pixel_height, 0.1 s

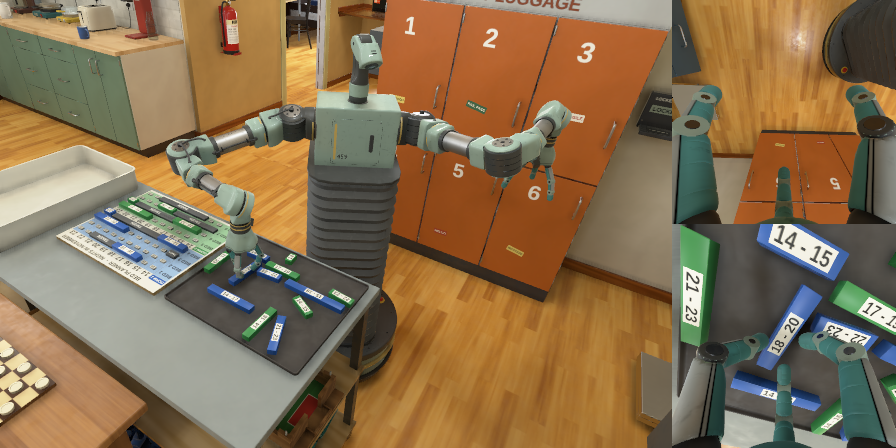R -238 861 997, -1 100 0, 80 1 -59, 41, tips 0 -28 146, 24 14 147, -25 14 146. L 680 648 1230, 0 100 0, -100 0 -1, 142, tips 0 82 147, 71 -41 147, -71 -41 147. Base. Camera 904, 3 56 83, 100 -6 0

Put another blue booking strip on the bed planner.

R243269037500500499499t500500500i499500499m500500500 L528184256 B500500500
